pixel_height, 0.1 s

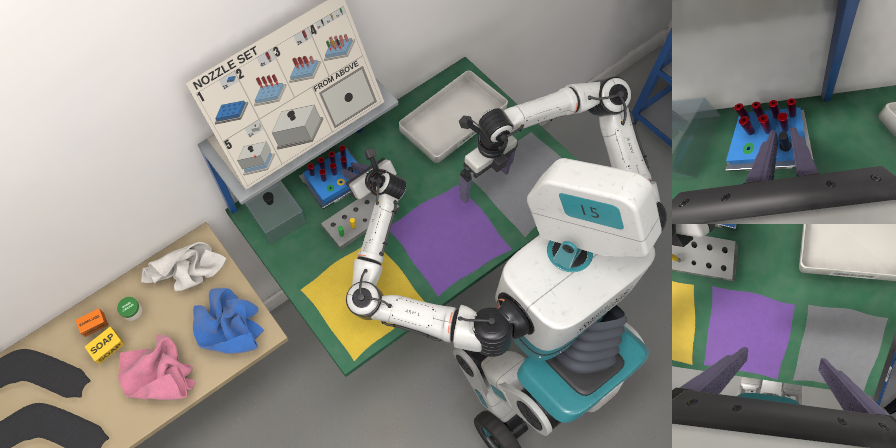R 244 1589 935, 0 100 0, 81 0 58, 128. L -116 1698 1063, -45 64 62, 81 0 59, 24. Base. Camera 1763, -8 88 46, 100 9 0

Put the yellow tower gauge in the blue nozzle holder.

L350168073 B500500500
